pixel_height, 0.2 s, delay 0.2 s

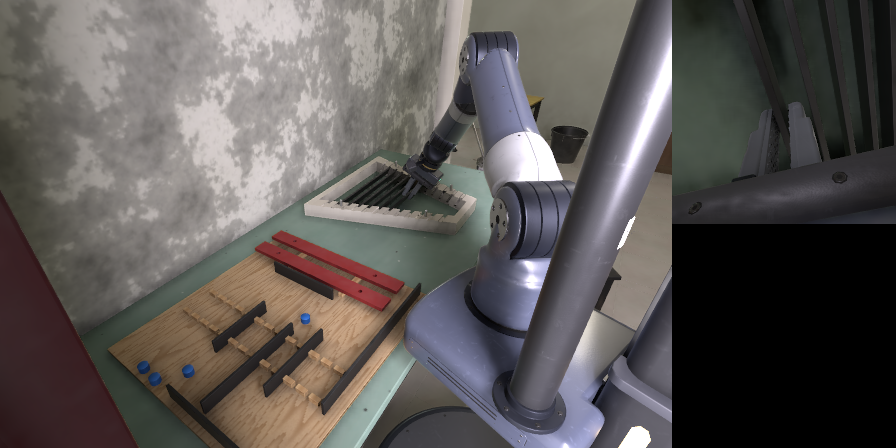R 218 581 1112, -35 90 25, -74 -43 51, 12. Base. Camera 615, -1 53 85, 100 3 0

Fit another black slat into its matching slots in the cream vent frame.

R413185069500500500500
